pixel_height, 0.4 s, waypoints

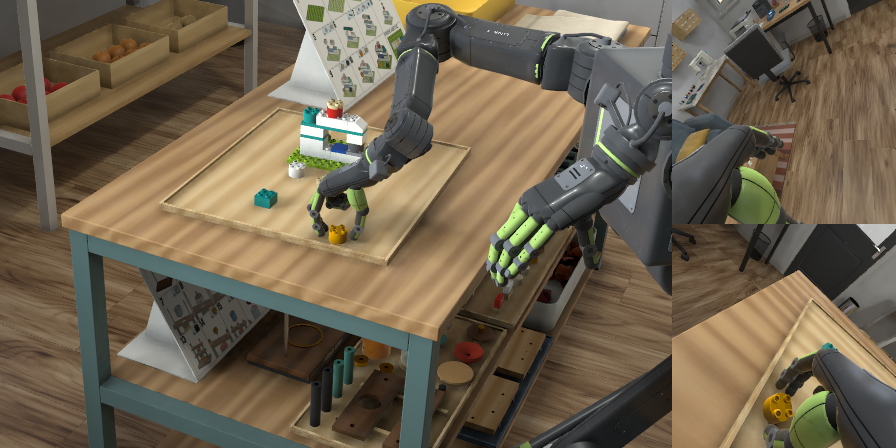R 43 885 1568, 0 100 -1, -95 0 32, 41, tips 15 19 124, 24 75 126, 6 75 126, -10 40 66, -21 39 60. L 268 619 1039, 0 100 0, 98 0 19, 96, tips 15 12 123, 21 -106 124, 4 -106 125, -13 -107 122, -28 -104 102. Base. Camera 912, 2 49 87, 100 -4 0

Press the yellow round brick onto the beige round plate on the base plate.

R337229027500500500472t500508501i500489500m500489500r500500499l501500499 L543262293500500500500 B500500500
